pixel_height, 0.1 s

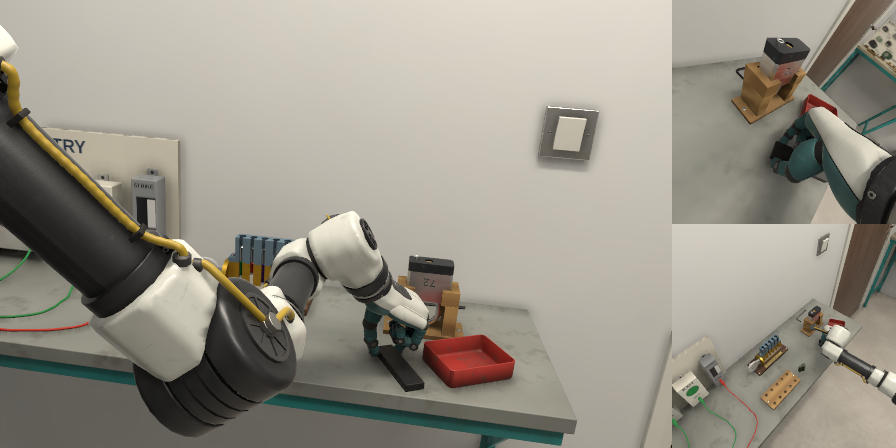R 110 425 766, -7 98 19, 95 0 31, 14, tips 15 26 124, 15 65 125, 7 44 69, -10 40 61, -21 40 55. Base. Camera 441, 2 29 96, 100 -7 0

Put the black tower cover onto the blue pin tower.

R380346016500500500486t500508498i501492498m500500497r500500498l500500498 B500500500
